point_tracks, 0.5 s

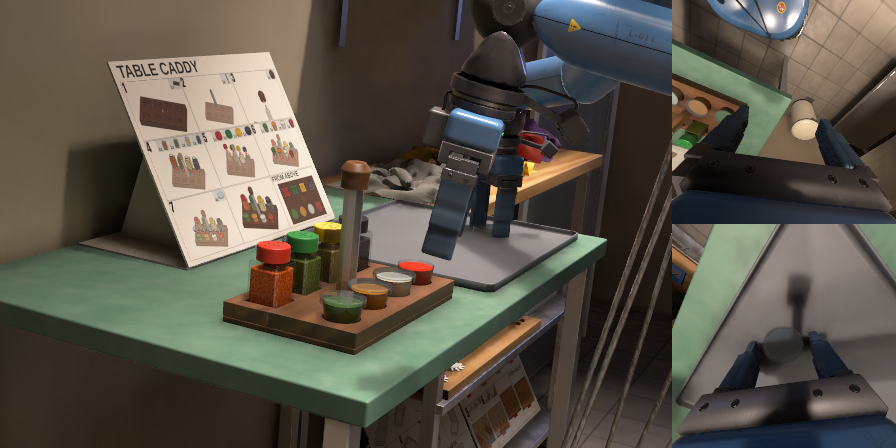R 256 1 1869, -8 97 23, 36 24 -90, 68. L 107 8 1092, -25 94 25, -20 20 -96, 94. Base. Camera 422, 8 -97 -23
0: (496.8, 152.7, 1.842)
1: (476.0, 217.3, 1.908)
2: (501.6, 229.9, 1.829)
10: (479.2, 113.1, 1.061)
11: (437.9, 244.3, 1.037)
12: (450.6, 219.6, 1.146)
base: (0.000, 0.000, 0.000)

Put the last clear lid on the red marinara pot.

0: (496.6, 152.7, 1.842)
1: (478.2, 218.5, 1.901)
2: (498.8, 228.7, 1.837)
10: (479.1, 113.2, 1.061)
11: (437.8, 244.4, 1.037)
12: (450.6, 219.6, 1.146)
